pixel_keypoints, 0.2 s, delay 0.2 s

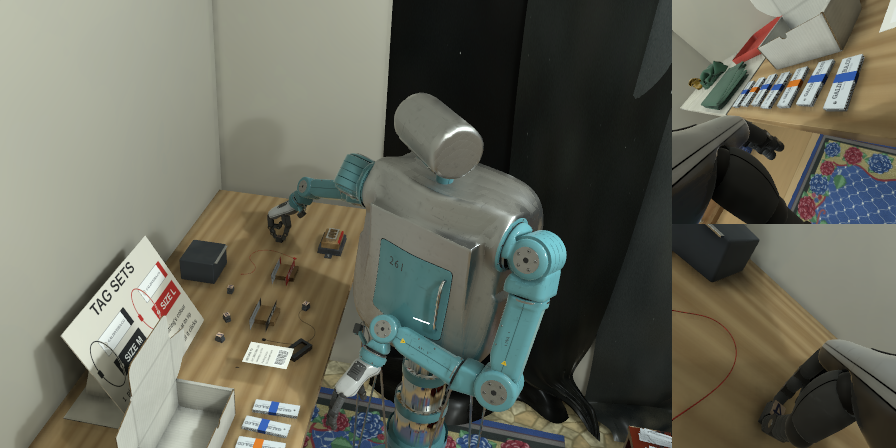R -193 39 2296, -4 86 52, -95 -19 25, 6, tips 15 31 125, 16 61 126, 6 44 74. L 28 442 1620, -4 85 52, 67 -36 65, 96, tips 15 12 123, 21 -106 124, 4 -106 125. Base. Camera 1254, 4 -85 -52

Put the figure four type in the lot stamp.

R443455491445502492441501491t501507498i501494498m500500496 L513718500 B500500500
